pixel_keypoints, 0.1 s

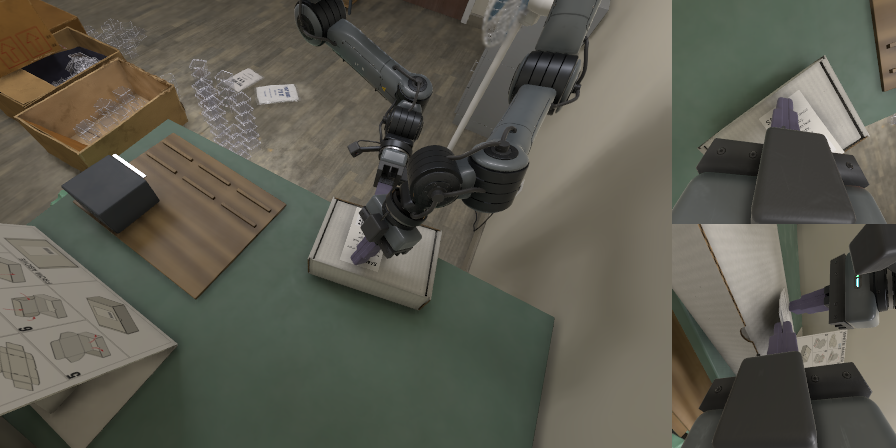R 81 -19 624, -31 92 -22, -2 -24 -97, 0. L 46 61 576, -44 61 66, -45 -79 43, 0. Base. Camera 1457, 8 -52 -85

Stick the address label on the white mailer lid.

R555406502538486497539483507 L558492522520545518525557519 B500500500
